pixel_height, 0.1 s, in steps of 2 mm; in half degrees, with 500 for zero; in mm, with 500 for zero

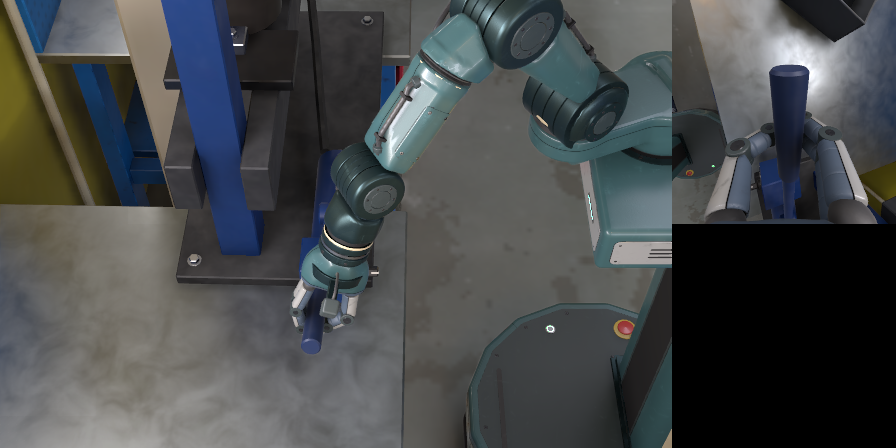R -74 1033 628, -31 91 -26, -95 -28 14, 0, tips 0 -2 120, 10 3 121, -10 3 121. Camera 2071, -4 79 61, 100 5 0

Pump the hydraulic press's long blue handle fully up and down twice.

R312298539494500500500t500524483i500482489m500482490
